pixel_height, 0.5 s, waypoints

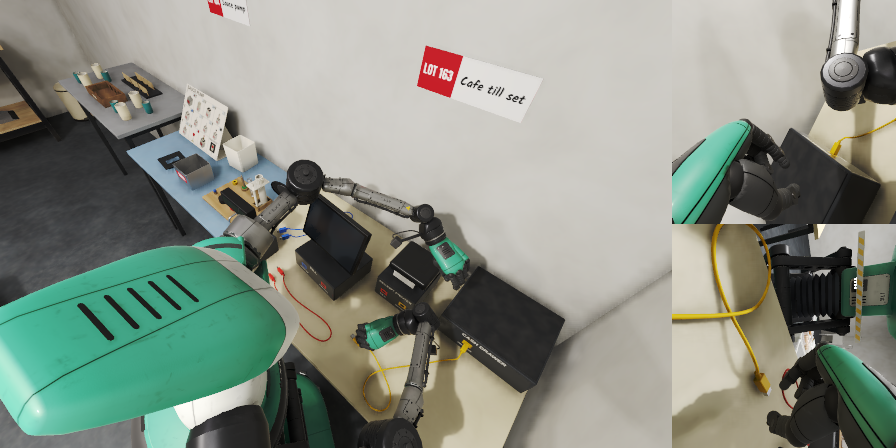R 108 917 378, -41 76 50, -76 2 -65, 16, tips 15 25 124, 15 69 126, 7 43 74, -10 41 66, -21 39 60. L 347 739 457, 39 91 -9, -35 24 91, 10, tips 15 -29 124, 16 -65 125, 7 -44 74, -10 -40 66, -21 -39 59. Base. Camera 963, 2 74 68, 100 -2 0

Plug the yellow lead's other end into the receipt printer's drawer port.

R358342013499499500494t500504500i500494499m500500500r500500500l500500500 L450281224500500500501t500500500i500500500m500500500r500500500l501500499 B500500500
